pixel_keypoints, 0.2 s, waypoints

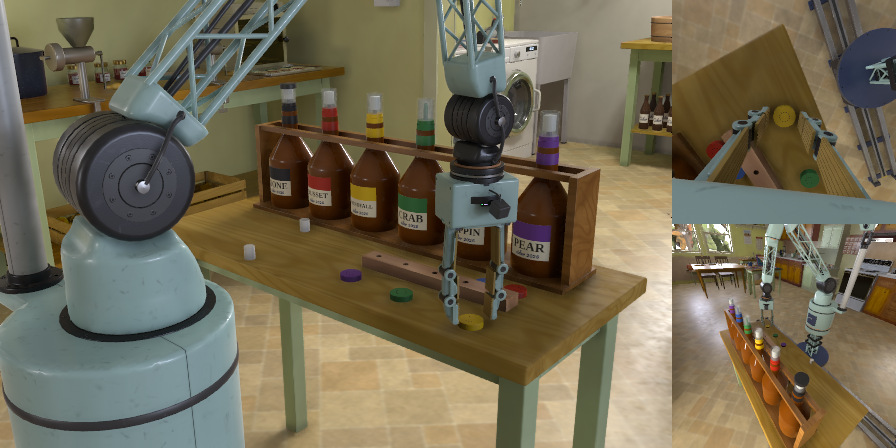R 242 146 1276, 3 95 32, -97 10 -20, 59. Camera 586, -3 -95 -32

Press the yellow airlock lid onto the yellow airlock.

R636535503644628500623631506
